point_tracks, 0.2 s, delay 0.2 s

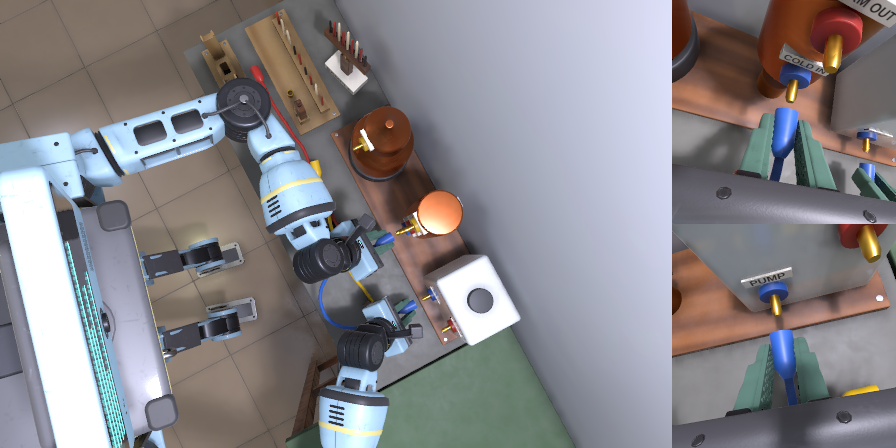R 158 189 1103, 53 -24 81, 46 89 -4, 20. L 102 35 1045, 64 -15 75, 48 84 -24, 20. Camera 2004, 0 -6 -100
0: (381.1, 330.1, 1.006)
1: (401.6, 299.8, 1.104)
2: (409.8, 315.6, 1.102)
10: (347.8, 250.8, 0.955)
11: (387.9, 247.7, 1.040)
12: (378.4, 231.7, 1.050)

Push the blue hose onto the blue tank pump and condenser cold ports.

0: (383.7, 328.8, 1.009)
1: (406.2, 302.3, 1.106)
2: (410.6, 310.3, 1.105)
10: (347.8, 250.7, 0.957)
11: (386.4, 243.4, 1.043)
12: (381.8, 235.2, 1.048)
